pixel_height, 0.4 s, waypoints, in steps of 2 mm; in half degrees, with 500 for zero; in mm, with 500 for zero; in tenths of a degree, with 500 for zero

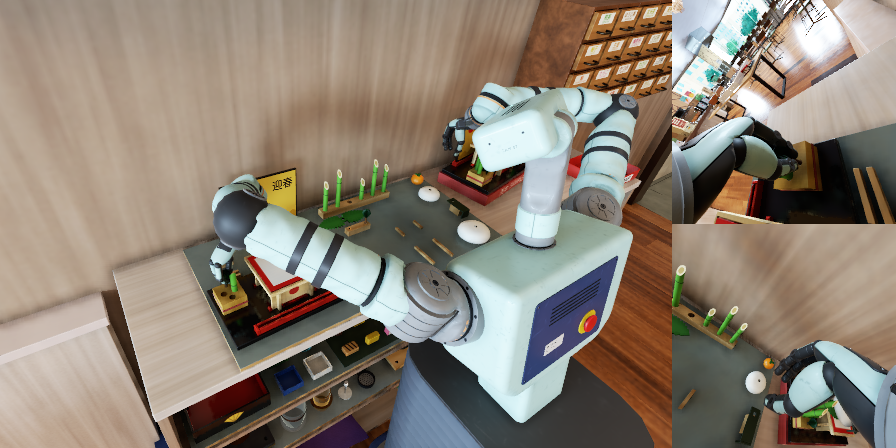R 351 527 1021, 0 100 0, -29 0 96, 26, tips 13 20 104, 20 58 105, 5 59 105. L -219 698 666, 3 100 -3, 42 2 91, 0, tips 13 -35 104, 21 -46 106, 5 -42 105. Base. Camera 1584, 3 62 78, 100 -5 0

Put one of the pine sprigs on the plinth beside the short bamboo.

R451149528500500500499t500500500i500499501m500500500 L226280438501500500500t503491497i498508497m500501500 B500500500
